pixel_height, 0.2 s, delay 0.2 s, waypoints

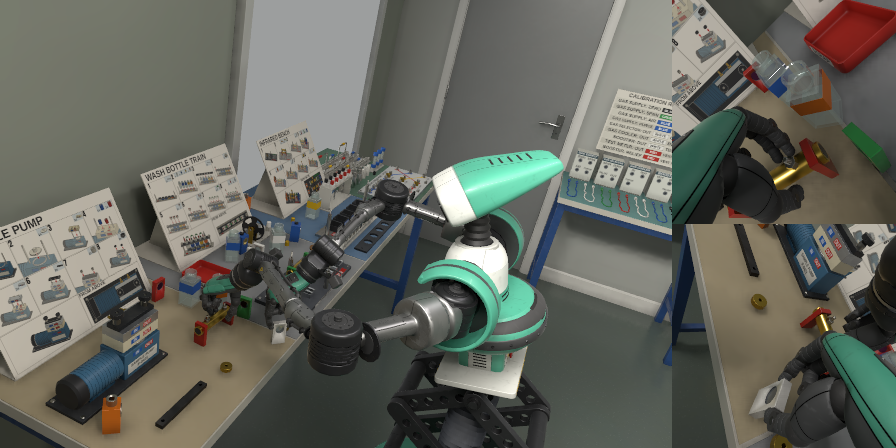R -3 823 1149, 0 100 0, -92 0 -40, 16, tips 15 25 124, 15 68 125, 6 44 69, -9 40 62, -21 40 56. L -154 831 1173, -1 100 0, 89 1 -45, 31, tips 15 -24 124, 24 -69 125, 6 -70 125, -10 -40 66, -21 -39 60. Base. Camera 882, 7 42 91, 99 -17 0

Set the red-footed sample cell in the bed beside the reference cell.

R279322059500501501485t501518495i502481495m500500497r500500497l501501498 L220311051500500500501t500500500m500500500l500500500 B500500500
